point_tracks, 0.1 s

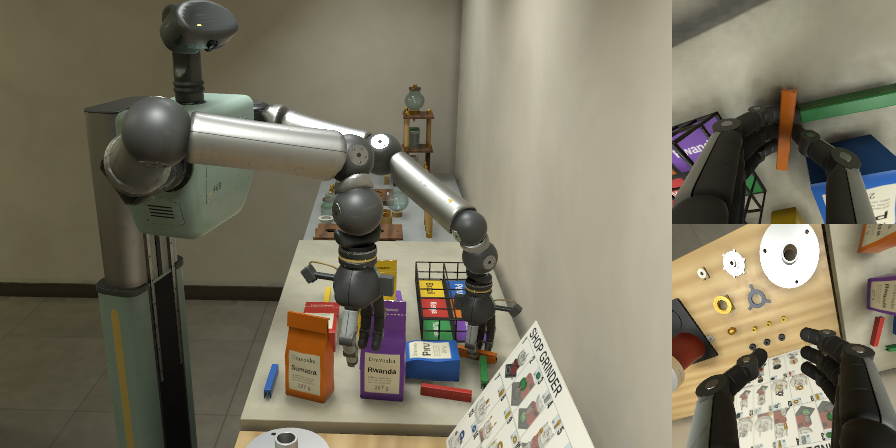R 35 199 1135, 1 95 32, 33 -31 89, 38, tips 0 -29 145, 23 27 147, 0 27 147, -23 27 147. L 321 289 1611, 3 93 36, -46 33 -83, 8, tips 0 15 144, 23 -11 146, 0 -11 146, -23 -11 146. Base. Camera 821, -1 -95 -32
0: (356.7, 278.0, 1.096)
1: (351.2, 354.8, 1.109)
2: (361.9, 338.1, 1.161)
3: (0.000, -0.029, 0.145)
4: (0.023, 0.027, 0.147)
5: (0.000, 0.027, 0.147)
6: (-0.023, 0.027, 0.147)
10: (476.9, 302.0, 1.568)
11: (473.1, 351.7, 1.599)
12: (476.8, 345.8, 1.622)
13: (0.000, 0.015, 0.144)
14: (0.023, -0.011, 0.146)
15: (0.000, -0.011, 0.146)
16: (-0.023, -0.011, 0.146)
base: (0.000, 0.000, 0.000)

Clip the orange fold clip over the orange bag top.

0: (356.6, 278.0, 1.096)
1: (351.2, 354.9, 1.109)
2: (362.0, 338.0, 1.161)
10: (476.8, 301.5, 1.568)
11: (473.6, 350.4, 1.602)
12: (476.1, 346.2, 1.619)
13: (0.000, -0.014, 0.126)
14: (0.023, 0.008, 0.138)
15: (0.000, 0.008, 0.137)
16: (-0.023, 0.008, 0.138)
